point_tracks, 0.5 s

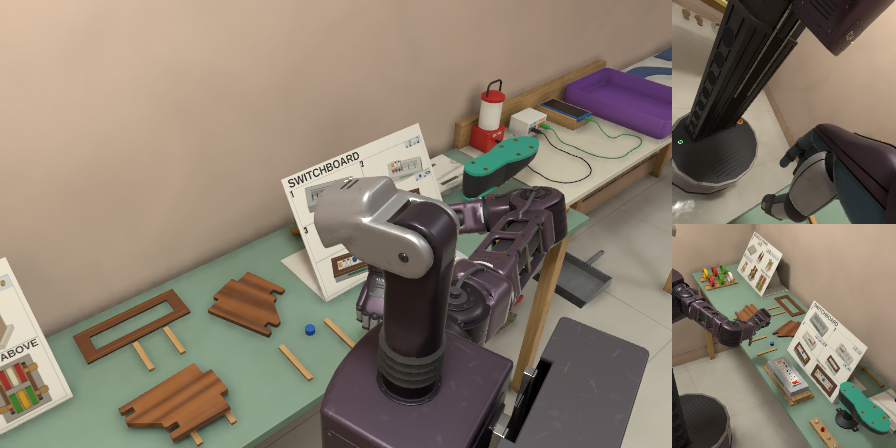R 88 206 1089, 2 80 60, -29 58 -76, 22, tips 13 15 105, 13 63 105, 5 37 63, -8 34 55, -18 33 50. Base. Camera 1713, -2 -80 -60
0: (382.7, 284.1, 1.017)
1: (383.1, 322.1, 1.104)
2: (378.1, 337.8, 1.073)
3: (0.013, 0.015, 0.105)
4: (0.013, 0.063, 0.105)
5: (0.005, 0.037, 0.063)
6: (-0.008, 0.034, 0.055)
7: (-0.018, 0.033, 0.050)
base: (0.000, 0.000, 0.000)

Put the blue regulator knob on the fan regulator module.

0: (382.4, 283.9, 1.017)
1: (382.8, 322.1, 1.105)
2: (377.9, 337.5, 1.074)
3: (0.013, 0.016, 0.105)
5: (0.005, 0.036, 0.063)
7: (-0.017, 0.033, 0.050)
base: (0.071, 0.095, -0.179)
